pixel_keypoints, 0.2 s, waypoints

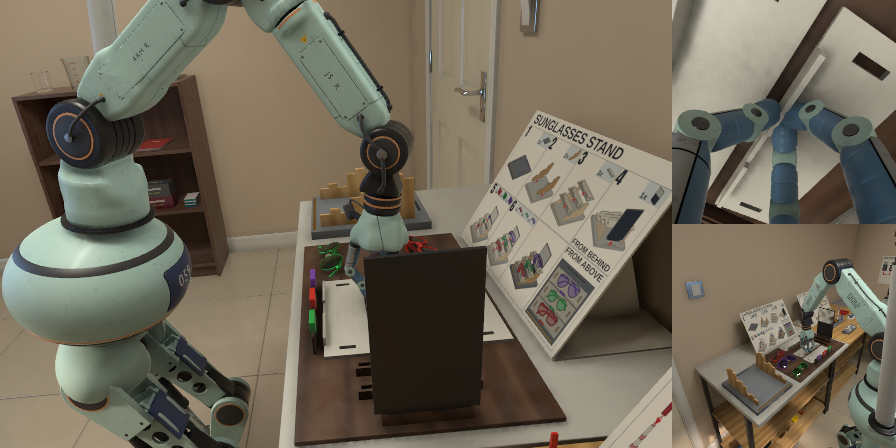R 66 114 831, -5 92 39, 100 3 6, 0, tips 0 -11 146, 4 3 146, -5 4 145. Base. Camera 473, -9 -91 -40

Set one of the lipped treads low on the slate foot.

R542488491518584490554585493t500529479i464478462m534480465 B500500500
